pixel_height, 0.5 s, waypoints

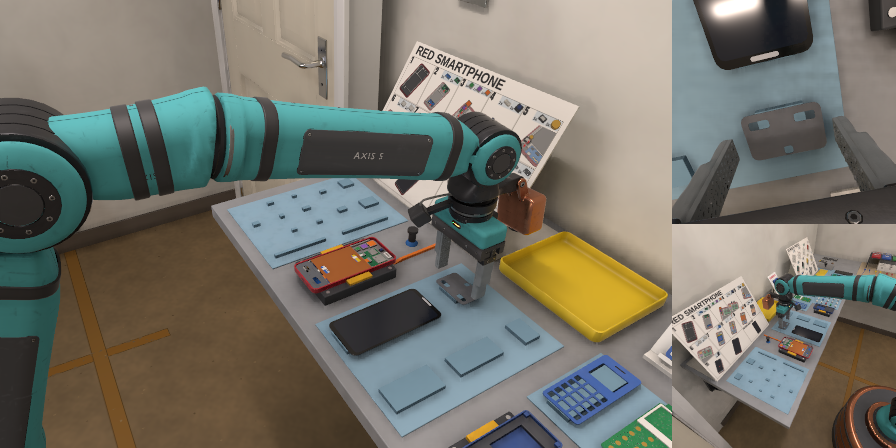R 196 557 663, 0 100 0, -51 0 86, 77. Camera 594, 0 57 82, 100 0 0

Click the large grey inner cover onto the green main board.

R457282020
